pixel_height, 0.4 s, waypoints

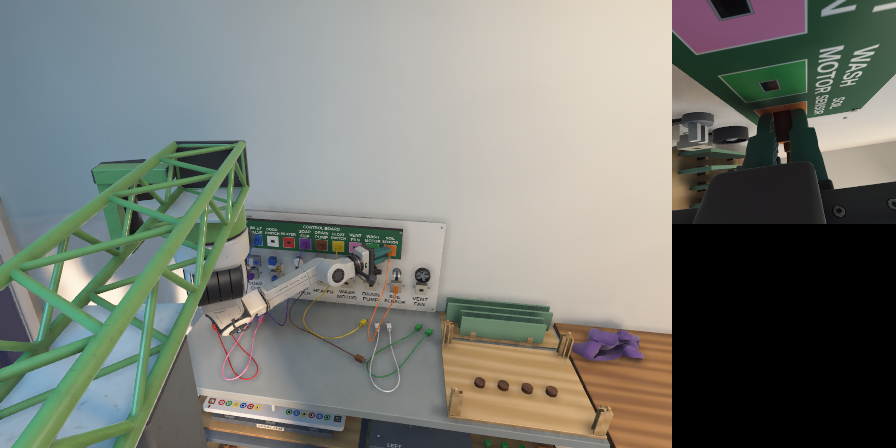R 170 675 1239, 82 -1 57, -1 -100 0, 15. Base. Camera 930, 0 42 91, 100 0 0

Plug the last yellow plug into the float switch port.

R385252255500500500515
